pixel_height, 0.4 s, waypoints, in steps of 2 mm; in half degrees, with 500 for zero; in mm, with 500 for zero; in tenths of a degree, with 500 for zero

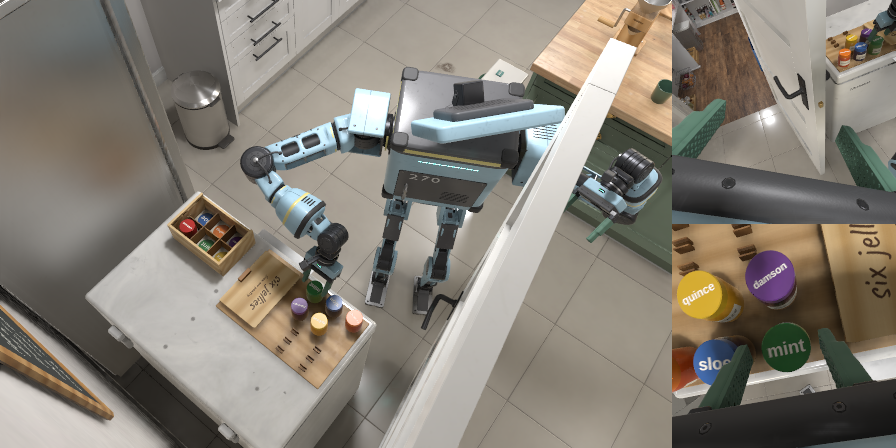R -27 1643 682, -25 92 -31, -78 0 63, 66. L 657 1304 719, -66 50 -56, -41 39 82, 110. Base. Camera 2589, 2 88 48, 100 -2 0

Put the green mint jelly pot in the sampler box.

R314286464500501500500 L574224642 B500500500
